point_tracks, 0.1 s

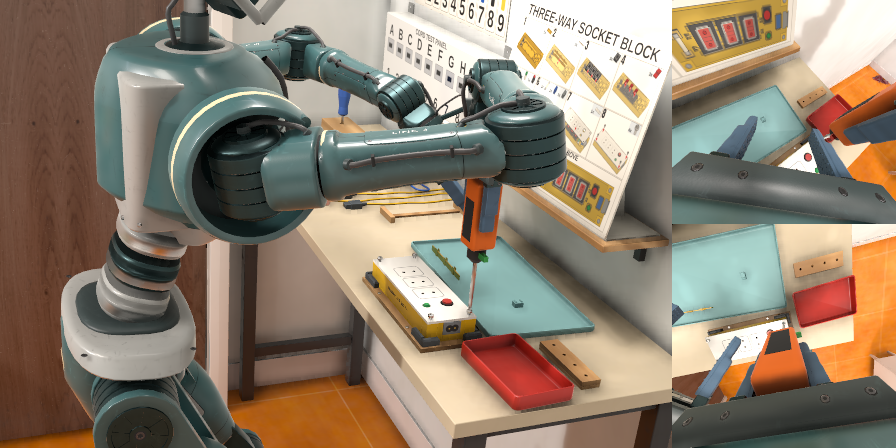R 214 -10 1392, -5 92 39, 33 38 -86, 42. L 230 -35 1497, 60 80 1, -43 34 -84, 72. Base. Camera 732, 6 -92 -39
0: (486.5, 139.9, 1.345)
1: (468.2, 208.7, 1.418)
2: (487.3, 224.2, 1.365)
10: (433.0, 141.6, 1.495)
11: (468.7, 210.4, 1.459)
12: (486.0, 192.2, 1.536)
base: (0.000, 0.000, 0.000)

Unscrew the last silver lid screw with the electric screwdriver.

0: (486.4, 146.5, 1.348)
1: (469.4, 216.2, 1.416)
2: (484.4, 228.8, 1.374)
10: (433.3, 142.0, 1.496)
11: (469.2, 210.7, 1.459)
12: (486.4, 192.5, 1.536)
